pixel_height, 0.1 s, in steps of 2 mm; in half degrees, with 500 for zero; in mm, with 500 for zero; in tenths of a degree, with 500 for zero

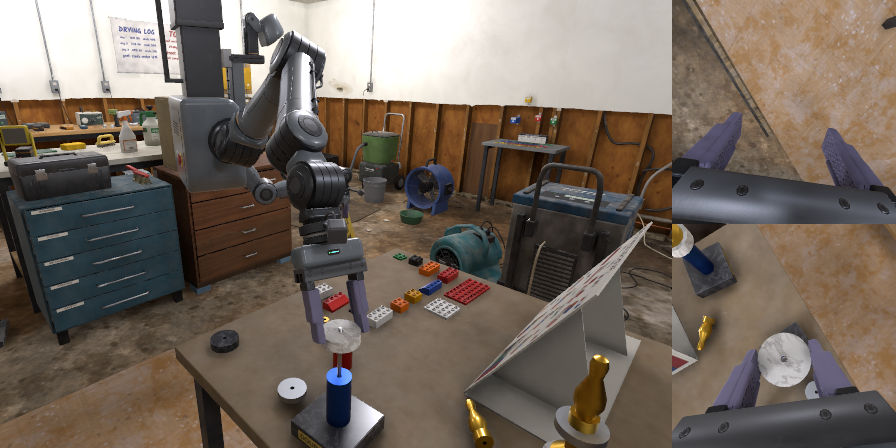R 11 328 473, 19 89 -42, -91 0 -41, 56. L 37 598 1732, 1 100 0, -31 0 -95, 94. Base. Camera 1323, 1 34 94, 100 -1 0

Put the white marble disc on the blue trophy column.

R339338489500500500490 B500500500
